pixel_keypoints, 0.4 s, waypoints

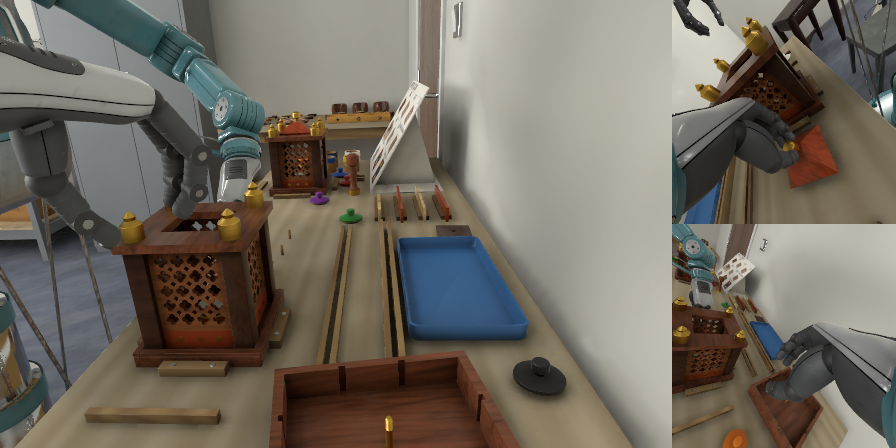R -140 -8 318, 10 76 65, 77 -47 43, 36, tips 15 21 124, 24 72 125, 6 73 125. L -158 33 721, 5 94 34, -12 -33 93, 13, tips 15 -32 124, 24 -60 125, 7 -60 124. Base. Camera 1153, -5 -94 -34

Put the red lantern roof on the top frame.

R222230500265512497345455503t500500500i501500500m500501500 L390381477401489470399496487t502484495i498509497m500507497 B500500500
